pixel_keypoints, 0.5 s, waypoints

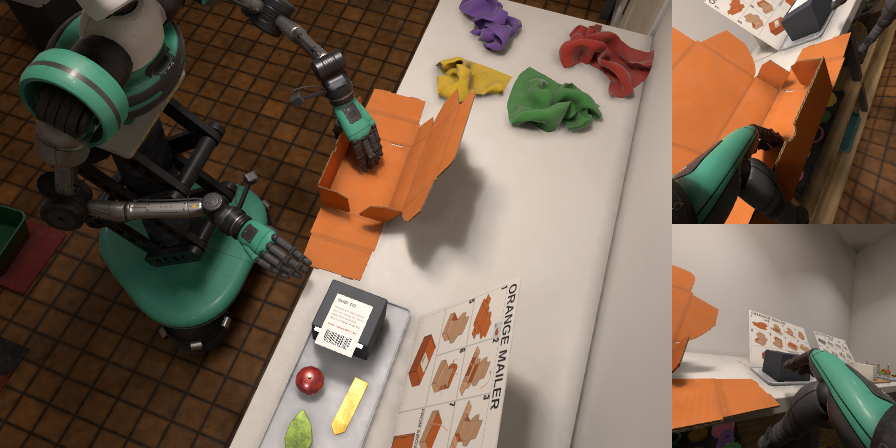R -79 73 1436, 80 52 30, 25 18 -95, 96, tips 15 -13 123, 21 101 126, 4 106 125, -13 106 122, -28 104 102. L 37 -177 1598, 2 47 88, -58 -71 40, 96, tips 16 8 122, 21 -106 124, 4 -107 125, -12 -107 122, -28 -104 102. Base. Camera 2073, 0 -54 -84

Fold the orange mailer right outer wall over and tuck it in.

R437510483477544485489563484t500500500i500504498m500501500r500500500l501500500 L515353509500373507526417513t500500500i500500500m502513503l500500500 B500500500
